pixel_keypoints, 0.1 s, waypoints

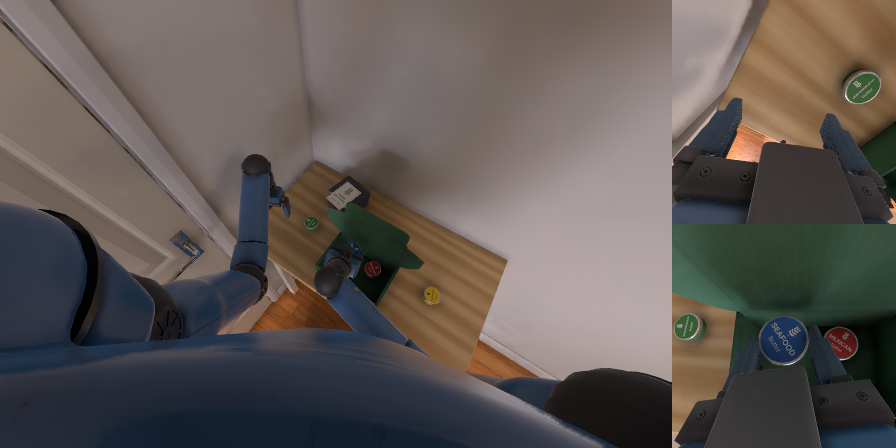R 49 88 830, 29 -22 93, 91 36 -20, 54. L -219 -45 904, 0 49 87, 98 16 -9, 94. Base. Camera 875, 0 -49 -87

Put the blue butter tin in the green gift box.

R505560499505534498524545501 L429449499453483499422476499 B500500500
